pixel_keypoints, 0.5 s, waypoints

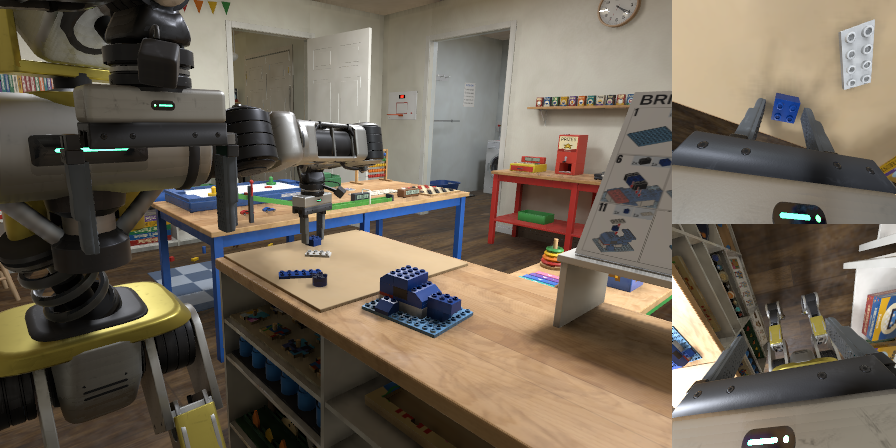R -156 3 398, -1 97 23, -78 14 -61, 110. L -64 37 1215, 0 97 23, -64 17 -75, 51. Base. Camera 1144, 1 -97 -23

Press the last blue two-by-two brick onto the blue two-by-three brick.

R317298500 L476455501472521513479518488 B499500500
